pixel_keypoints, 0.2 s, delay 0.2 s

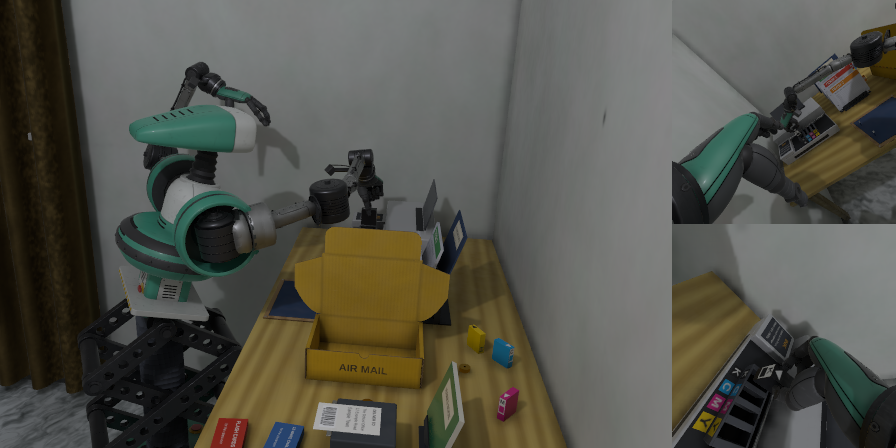R 107 -45 1969, 18 93 31, 12 -33 94, 9, tips 15 30 124, 16 64 125, 6 45 63, -10 42 56, -22 42 51. L -268 -295 1867, 27 92 27, -95 21 24, 96, tips 15 12 123, 21 -106 124, 4 -106 125, -13 -107 122, -28 -104 102. Base. Camera 1534, 3 -94 -33

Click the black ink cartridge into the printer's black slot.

R525433503531488505531485501t501512497i501490497m500500500r500500500l500500500 L399296500 B500500500
